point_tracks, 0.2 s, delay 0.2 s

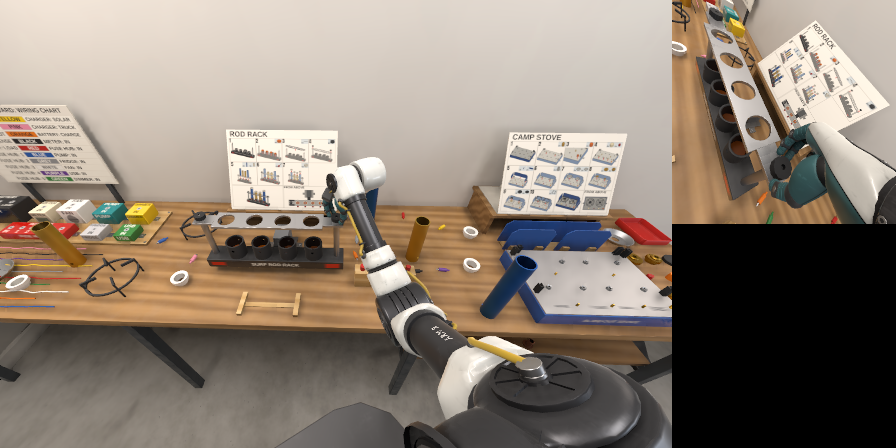R 1 -22 784, 1 74 67, -59 -54 60, 35, tips 15 22 124, 24 71 125, 6 72 126, -10 40 61, -21 40 55. Base. Head -28 42. Camera 763, 0 -74 -67
0: (334.9, 182.9, 0.703)
1: (340.6, 220.5, 0.768)
2: (330.1, 211.2, 0.801)
3: (0.015, 0.022, 0.124)
4: (0.024, 0.071, 0.125)
5: (0.006, 0.072, 0.126)
6: (-0.010, 0.040, 0.061)
7: (-0.021, 0.040, 0.055)
base: (0.000, 0.000, 0.000)
head: (-0.487, 0.733)

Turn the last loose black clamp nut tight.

0: (335.5, 182.8, 0.705)
1: (344.1, 216.8, 0.782)
2: (326.5, 215.0, 0.788)
6: (-0.010, 0.040, 0.065)
7: (-0.021, 0.039, 0.059)
